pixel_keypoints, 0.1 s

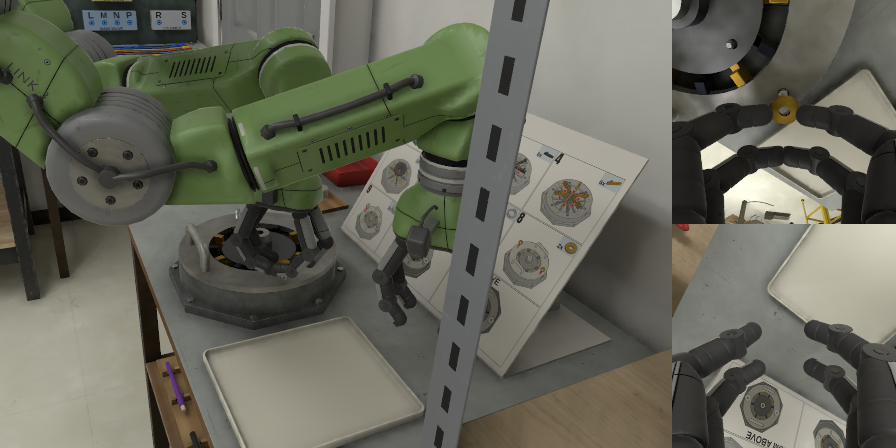R 99 95 636, -6 89 45, -91 -23 34, 34, tips 18 -25 146, 18 25 147, -18 25 147, -18 -25 146. L -74 61 755, -9 94 32, 95 18 -27, 16, tips 19 16 131, 18 -16 131, -18 -6 130, -18 6 130. Base. Camera 472, 6 -89 -44

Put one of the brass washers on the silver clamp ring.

R605480500612639501568620499t500500500i500500500m500500500r500500500 L448442507449577508434573503t500492495i500512494m500509494r500491494 B500500500
